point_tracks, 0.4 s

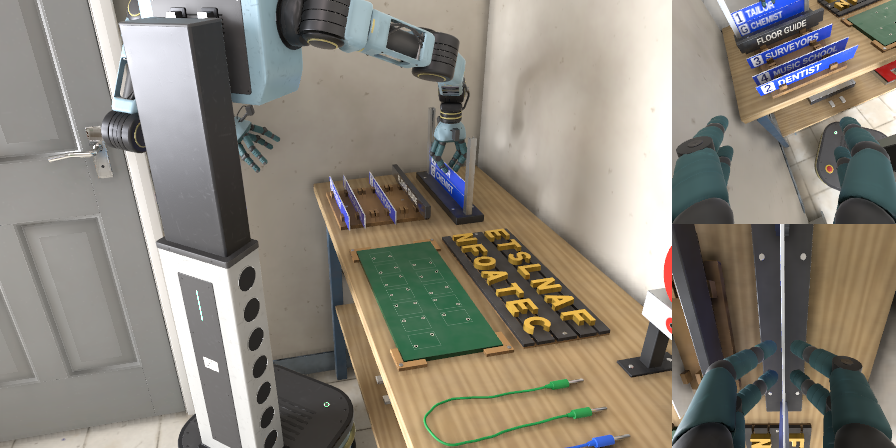R 326 -168 1562, 5 89 45, 98 -13 14, 13, tips 19 -15 131, 19 14 131, -19 14 131, -19 -15 131. L -203 -207 1573, 76 59 28, -18 60 -78, 112, tips 19 66 131, 19 -66 131, -19 -66 131, -19 66 131. Base. Camera 675, -5 -89 -45
0: (449.4, 124.5, 1.507)
1: (442.0, 165.5, 1.560)
2: (453.0, 164.2, 1.564)
3: (0.019, -0.015, 0.131)
4: (0.019, 0.014, 0.131)
5: (-0.019, 0.014, 0.131)
6: (-0.019, -0.015, 0.131)
10: (232.0, 125.4, 1.540)
11: (258.7, 163.5, 1.522)
12: (271.5, 141.1, 1.624)
13: (0.019, 0.066, 0.131)
14: (0.019, -0.066, 0.131)
15: (-0.019, -0.066, 0.131)
16: (-0.019, 0.066, 0.131)
base: (0.000, 0.000, 0.000)

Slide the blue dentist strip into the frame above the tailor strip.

0: (449.4, 118.7, 1.499)
1: (441.5, 160.1, 1.551)
2: (453.5, 158.7, 1.556)
3: (0.019, -0.017, 0.131)
4: (0.019, 0.016, 0.131)
5: (-0.019, 0.016, 0.131)
6: (-0.019, -0.017, 0.131)
10: (232.0, 125.4, 1.540)
11: (258.7, 163.5, 1.522)
12: (271.5, 141.0, 1.624)
